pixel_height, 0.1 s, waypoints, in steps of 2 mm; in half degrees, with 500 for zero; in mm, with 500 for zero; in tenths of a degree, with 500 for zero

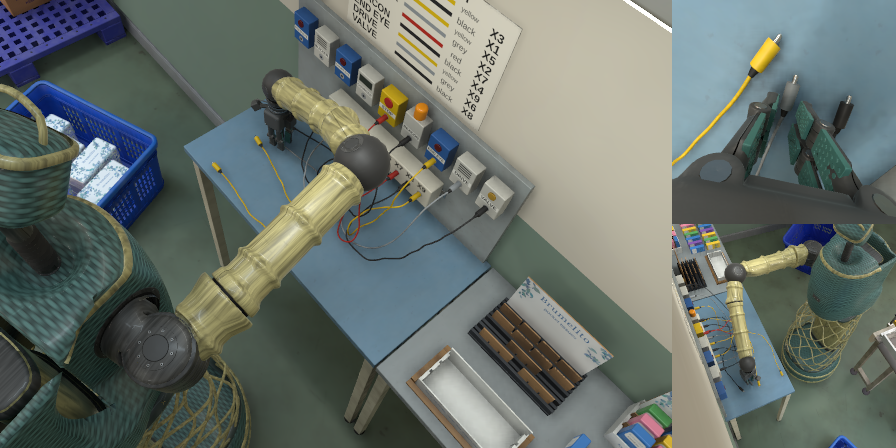R -83 1395 1074, 0 100 0, 58 0 82, 24. Base. Camera 2272, 5 87 49, 100 -6 0

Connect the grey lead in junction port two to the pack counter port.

R280139435500500500500 B500500499
